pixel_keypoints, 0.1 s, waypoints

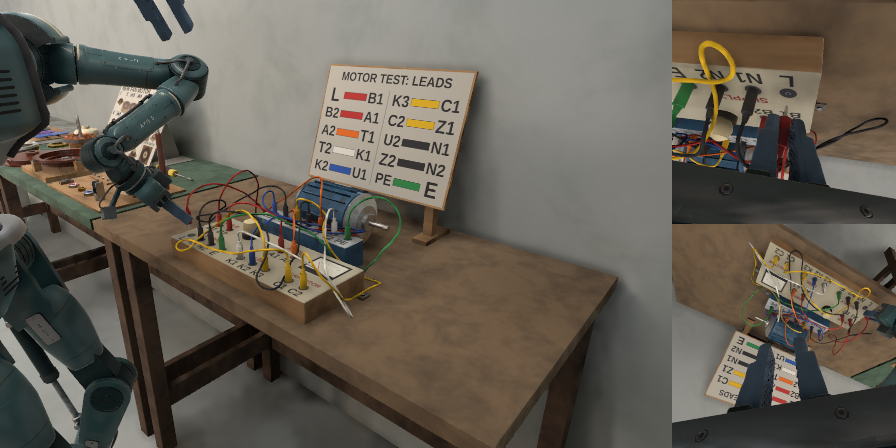R -203 -249 595, 31 67 67, -95 25 19, 20. L -329 -15 1030, 55 56 62, -56 -31 77, 11. Base. Camera 456, 0 -93 -37

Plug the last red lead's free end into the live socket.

R278096500354193500323211501 L304440501347488497350492505 B500500500
